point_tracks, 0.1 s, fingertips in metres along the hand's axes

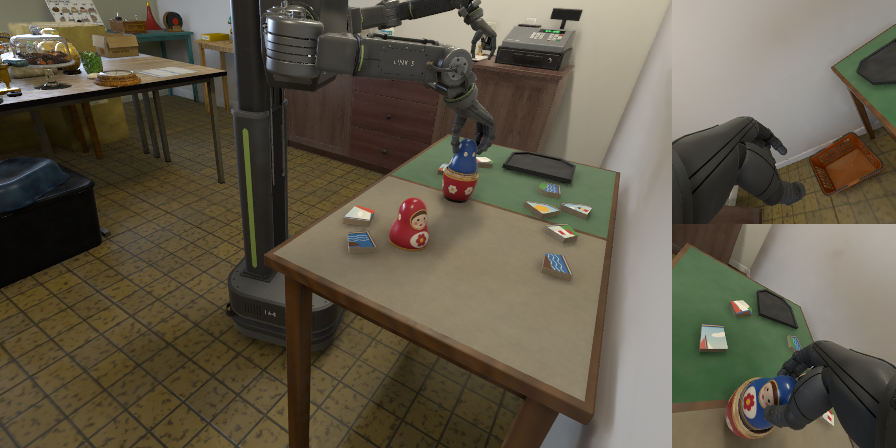R 291 -171 870, -5 86 51, 94 -13 31, 36, tips 13 14 104, 18 62 105, 3 64 105, -10 58 102, -23 59 92. L 507 -585 1353, -5 86 51, -96 -19 22, 26, tips 13 -13 105, 12 -66 105, 5 -36 62, -8 -34 55, -18 -33 50. Base. Camera 1205, 5 -86 -51
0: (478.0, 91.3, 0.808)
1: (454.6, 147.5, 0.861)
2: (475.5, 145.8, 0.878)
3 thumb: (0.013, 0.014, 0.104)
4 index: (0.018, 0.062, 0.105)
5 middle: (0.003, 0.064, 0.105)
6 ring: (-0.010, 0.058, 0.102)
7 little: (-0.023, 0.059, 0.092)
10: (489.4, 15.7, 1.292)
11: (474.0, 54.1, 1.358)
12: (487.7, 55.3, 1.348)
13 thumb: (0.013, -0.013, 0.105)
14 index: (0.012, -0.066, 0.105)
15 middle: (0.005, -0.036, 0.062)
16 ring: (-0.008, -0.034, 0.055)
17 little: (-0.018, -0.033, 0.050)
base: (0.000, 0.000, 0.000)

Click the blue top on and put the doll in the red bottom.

0: (476.4, 98.0, 0.815)
1: (456.2, 153.2, 0.870)
2: (471.4, 151.8, 0.883)
3 thumb: (0.014, 0.037, 0.099)
4 index: (0.017, 0.050, 0.102)
5 middle: (0.004, 0.055, 0.103)
6 ring: (-0.011, 0.056, 0.101)
10: (489.3, 15.7, 1.292)
11: (474.0, 54.1, 1.358)
12: (487.5, 55.3, 1.348)
14 index: (0.013, -0.066, 0.105)
17 little: (-0.018, -0.032, 0.049)
